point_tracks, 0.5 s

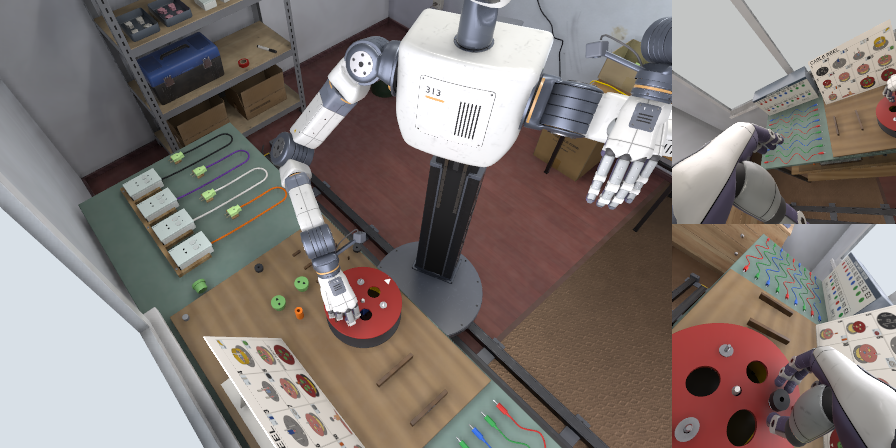R 27 223 1160, 6 58 81, 43 72 -54, 32, tips 15 23 124, 24 70 126, 6 70 125, -9 40 65, -21 39 59. L 462 -87 775, 7 58 81, 46 -74 49, 96, tips 15 12 123, 21 -106 124, 4 -106 125, -13 -107 122, -28 -104 102. Base. Camera 1177, -7 -58 -81
0: (343.6, 287.6, 1.062)
1: (341.2, 300.6, 1.174)
2: (350.0, 317.1, 1.146)
3: (0.015, 0.023, 0.124)
4: (0.024, 0.070, 0.126)
5: (0.006, 0.070, 0.125)
6: (-0.009, 0.040, 0.065)
7: (-0.021, 0.039, 0.059)
10: (633.2, 119.7, 0.678)
11: (605.7, 150.8, 0.804)
12: (594.8, 196.5, 0.746)
13: (0.015, 0.012, 0.123)
14: (0.021, -0.106, 0.124)
15: (0.004, -0.106, 0.125)
16: (-0.013, -0.107, 0.122)
17: (-0.028, -0.104, 0.102)
base: (0.000, 0.000, 0.000)

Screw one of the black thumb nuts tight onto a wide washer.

0: (342.9, 287.6, 1.061)
1: (337.5, 309.0, 1.160)
2: (353.0, 308.9, 1.157)
3: (0.015, 0.029, 0.124)
4: (0.024, 0.063, 0.126)
5: (0.006, 0.065, 0.126)
6: (-0.010, 0.040, 0.066)
7: (-0.022, 0.039, 0.060)
10: (633.6, 120.0, 0.678)
11: (606.0, 151.0, 0.804)
12: (595.2, 196.8, 0.747)
